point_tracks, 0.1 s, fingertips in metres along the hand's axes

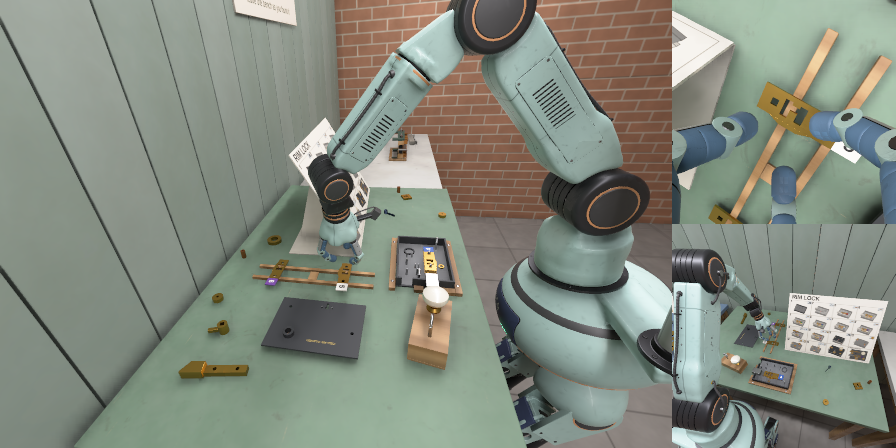R 21 76 769, 13 65 75, -24 75 -62, 40, tips 0 -28 146, 24 14 147, -25 14 147. Base. Camera 524, -6 -87 -49
0: (337.5, 222.1, 0.679)
1: (345.7, 243.6, 0.787)
2: (340.5, 262.6, 0.750)
3 thumb: (0.000, -0.028, 0.146)
4 index: (0.024, 0.014, 0.147)
5 middle: (-0.025, 0.014, 0.147)
base: (0.000, 0.000, 0.000)

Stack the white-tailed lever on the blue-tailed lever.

0: (336.4, 231.9, 0.688)
1: (343.6, 250.8, 0.798)
2: (340.0, 270.4, 0.761)
